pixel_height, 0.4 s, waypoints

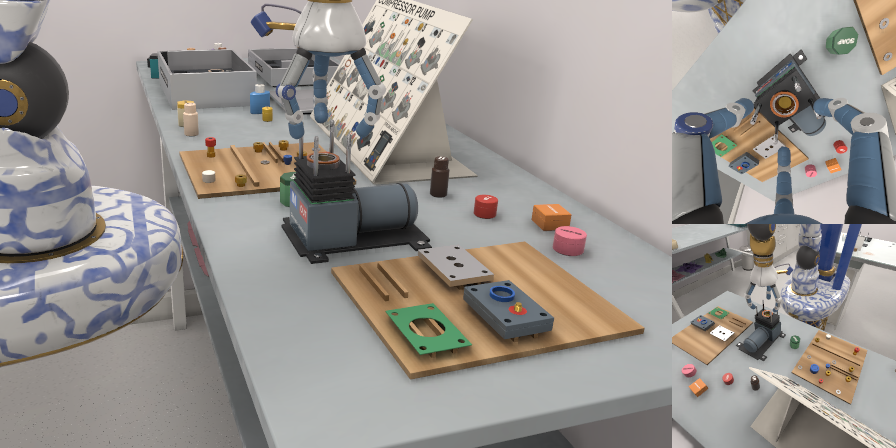R -4 241 876, 1 100 0, 76 0 65, 77, tips 0 -47 146, 40 23 147, -40 24 146. Base. Camera 406, 1 40 92, 100 -3 0

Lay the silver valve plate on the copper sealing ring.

R349109191500571500501t500500500i500501500m500500500 B500500500
